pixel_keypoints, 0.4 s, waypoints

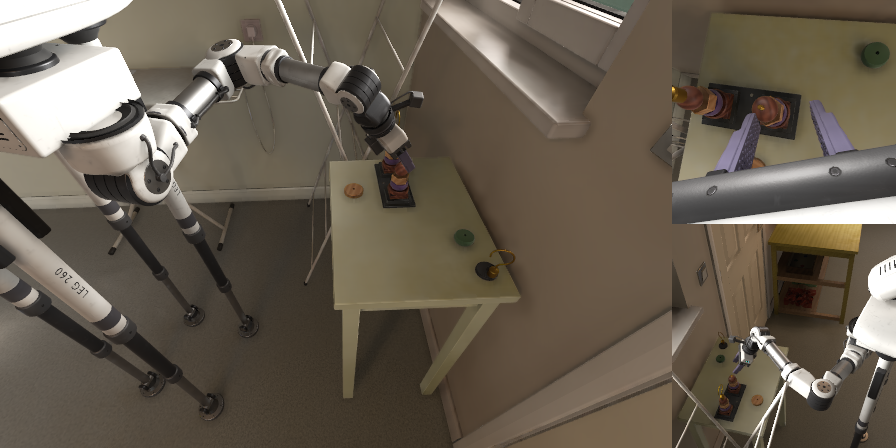R 159 -156 728, 52 42 74, 38 67 -64, 54. Base. Camera 580, -2 -69 -73

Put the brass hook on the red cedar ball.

R586392436600437428607470418
